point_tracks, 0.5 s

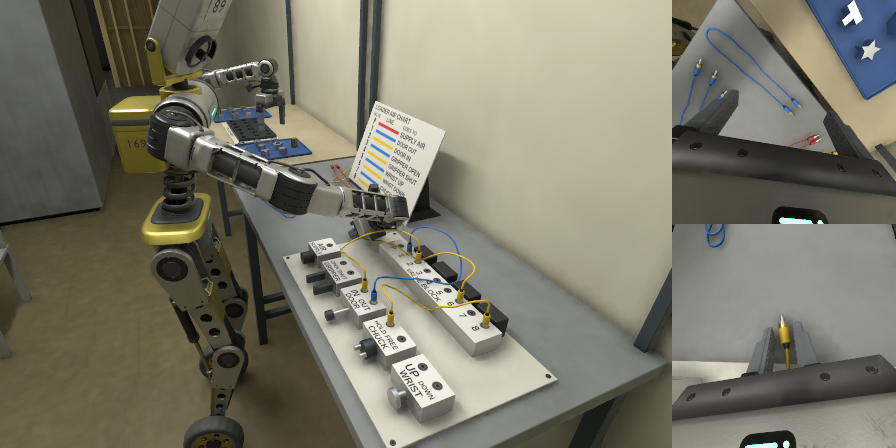R 61 23 1180, -41 28 87, 83 -27 48, 24. L -244 -382 1553, 0 87 49, 52 -42 74, 110. Base. Camera 1491, 0 -87 -49
0: (376.5, 219.1, 1.076)
1: (349.7, 232.9, 1.170)
2: (361.8, 228.7, 1.191)
10: (269.0, 91.6, 1.495)
11: (282.0, 119.9, 1.601)
12: (260.3, 127.8, 1.505)
base: (0.000, 0.000, 0.000)

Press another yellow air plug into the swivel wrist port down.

0: (376.5, 218.1, 1.075)
1: (353.0, 231.2, 1.174)
2: (358.5, 229.3, 1.184)
10: (269.1, 91.6, 1.495)
11: (282.1, 120.0, 1.602)
12: (260.4, 127.8, 1.505)
